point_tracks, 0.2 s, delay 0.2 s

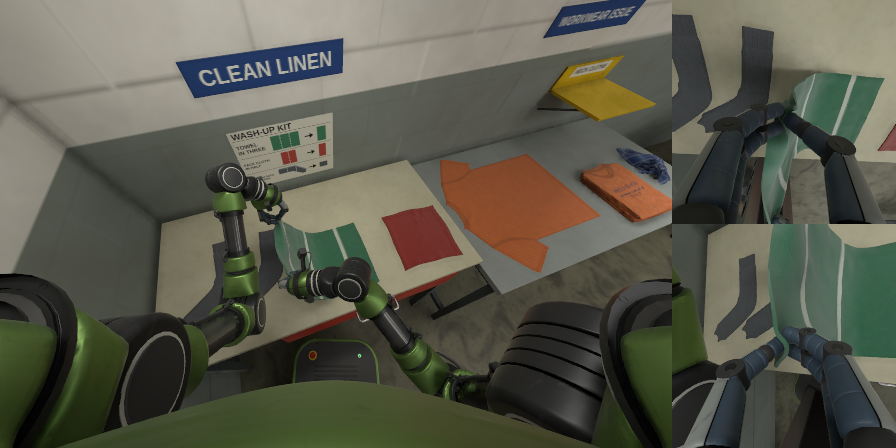R -129 158 647, -47 13 87, 86 -16 49, 0, tips 0 -6 146, 12 6 147, -12 8 148. L -204 -21 761, 1 50 87, 94 -29 16, 0, tips 0 8 145, 12 -8 147, -12 -7 146. Base. Camera 1746, 0 -53 -84
0: (305.2, 282.1, 0.542)
1: (287.1, 278.8, 0.642)
2: (293.7, 276.8, 0.652)
3: (0.000, -0.006, 0.146)
4: (0.012, 0.006, 0.147)
5: (-0.012, 0.008, 0.148)
10: (264.9, 195.6, 0.656)
11: (277.8, 216.1, 0.762)
12: (272.0, 217.8, 0.759)
13: (0.000, 0.008, 0.145)
14: (0.012, -0.008, 0.147)
15: (-0.012, -0.007, 0.146)
base: (0.000, 0.000, 0.000)

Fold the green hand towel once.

0: (329.1, 272.4, 0.565)
1: (309.2, 271.2, 0.666)
2: (315.3, 269.4, 0.675)
3: (0.000, 0.020, 0.131)
4: (0.012, -0.013, 0.137)
5: (-0.012, -0.013, 0.137)
10: (287.5, 191.2, 0.684)
11: (296.9, 212.1, 0.789)
12: (291.4, 213.7, 0.785)
13: (0.000, -0.016, 0.132)
14: (0.012, 0.011, 0.137)
15: (-0.012, 0.011, 0.138)
